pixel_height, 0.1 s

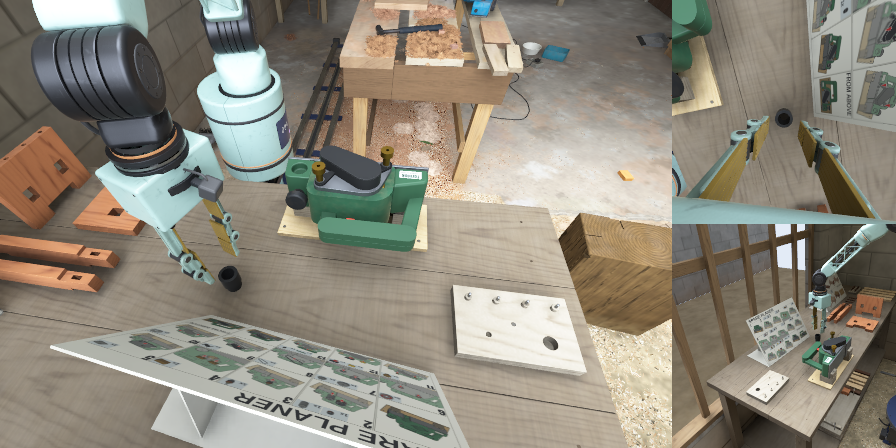R -241 485 325, 0 100 0, -49 0 -87, 56. Camera 582, -3 77 64, 100 4 0

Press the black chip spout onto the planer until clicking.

R215257097
